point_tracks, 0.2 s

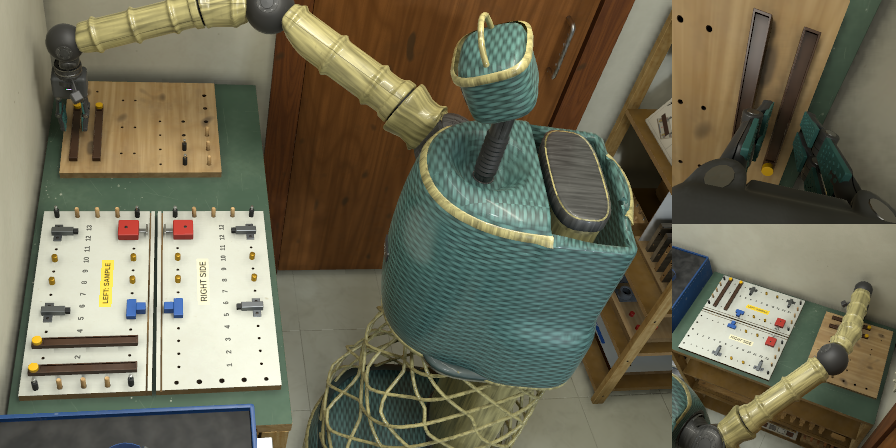R -658 -263 2083, -14 68 72, -98 2 -20, 38. Base. Camera 1472, 14 -68 -72
0: (68.6, 80.1, 1.997)
1: (85.2, 118.6, 2.089)
2: (61.1, 118.5, 2.077)
base: (0.000, 0.000, 0.000)

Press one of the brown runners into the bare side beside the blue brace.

0: (69.3, 84.2, 2.008)
1: (85.8, 122.4, 2.100)
2: (61.8, 122.1, 2.088)
